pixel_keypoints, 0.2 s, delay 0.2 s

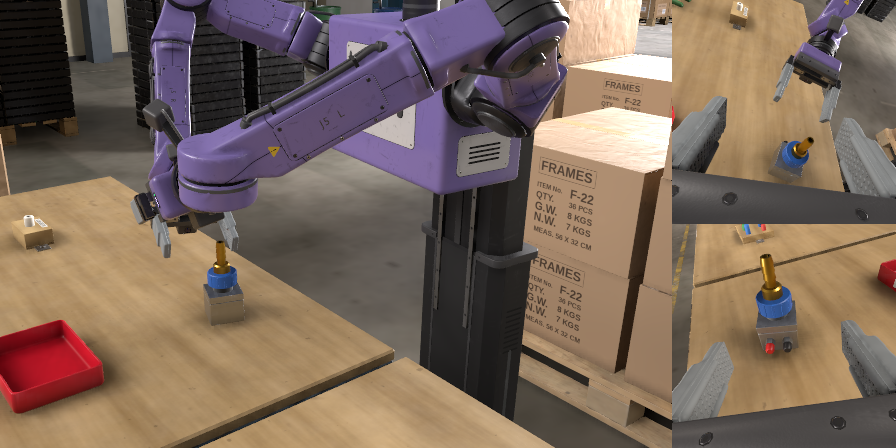R -211 30 1141, 36 62 -70, -92 9 -39, 94. L -199 -33 929, -39 9 92, 85 -36 39, 94. Base. Camera 520, 0 -93 -36

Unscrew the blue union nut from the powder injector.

R362475491414532482340546488 L363439500 B500500500
